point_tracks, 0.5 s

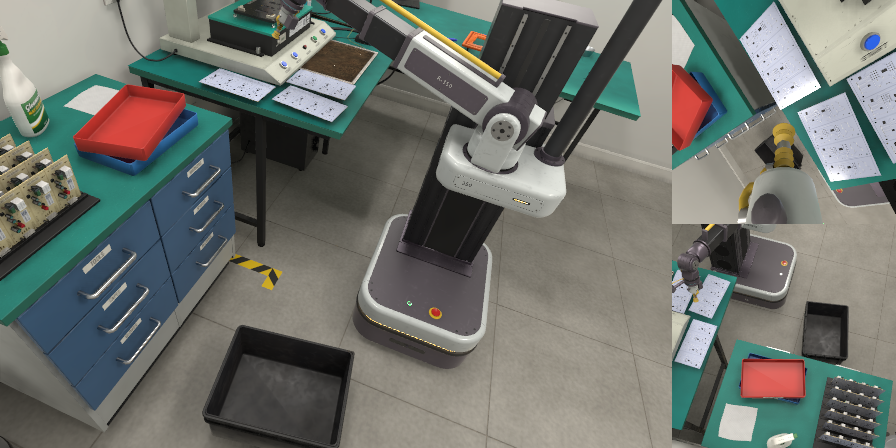R -190 -587 1237, -52 59 62, 58 -29 76, 40. Camera 1453, 13 -69 -71
0: (291.7, -0.3, 1.163)
1: (267.5, 34.9, 1.214)
2: (280.9, 36.3, 1.260)

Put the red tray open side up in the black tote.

0: (260.8, 9.4, 1.085)
1: (230.6, 38.9, 1.137)
2: (247.0, 42.2, 1.183)
